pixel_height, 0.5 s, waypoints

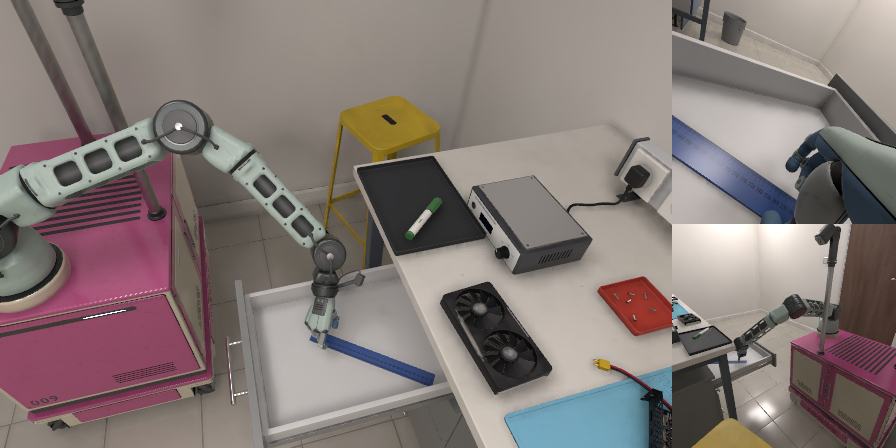R -15 945 545, 19 98 -8, -39 0 -92, 27, tips 13 12 93, 13 66 93, 5 36 61, -8 34 54, -18 33 49. Camera 972, 0 71 70, 100 0 0

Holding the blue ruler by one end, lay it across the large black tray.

R330342000500500500504t500498499i500503498m500500501r500500501l500500501
